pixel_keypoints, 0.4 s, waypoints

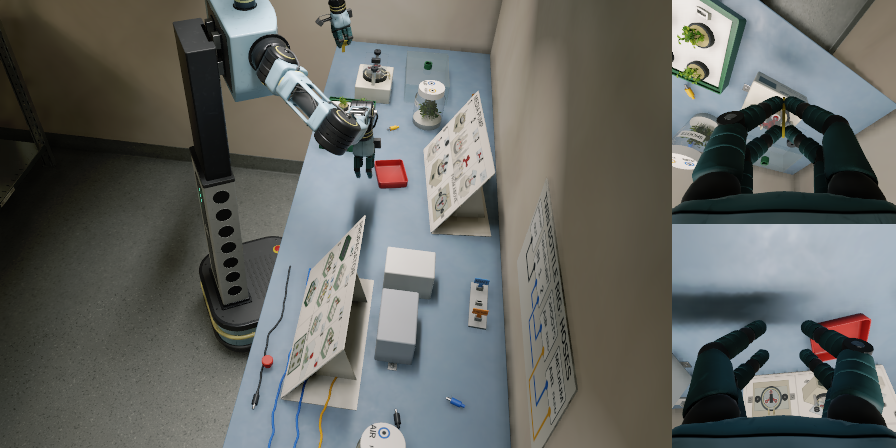R 93 -176 1991, 7 70 71, 15 -71 68, 35, tips 19 -26 131, 19 26 131, -19 26 131, -19 -26 131. L 28 -690 2356, 14 65 75, -36 -67 65, 0, tips 19 7 131, 19 -8 131, -19 -8 131, -19 7 131. Base. Camera 1425, 2 -70 -71

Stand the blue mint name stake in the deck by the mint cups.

R546429435545485435547464440t500500500i500500500m500500500r500500500 L502185500t500495498i500507497m500506497r500495498 B500500500
